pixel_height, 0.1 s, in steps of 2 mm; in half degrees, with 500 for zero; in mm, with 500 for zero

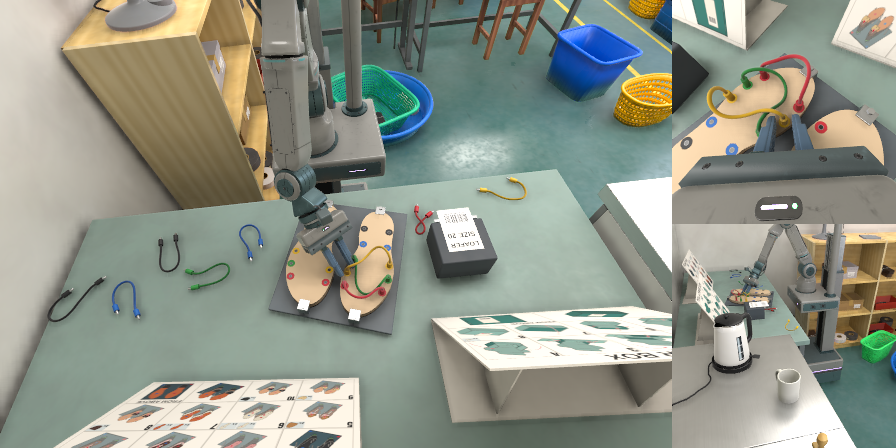R -31 669 343, 42 72 -55, -80 0 -60, 22. Camera 1516, -6 82 57, 100 8 0

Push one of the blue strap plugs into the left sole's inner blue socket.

R342264427501501500500
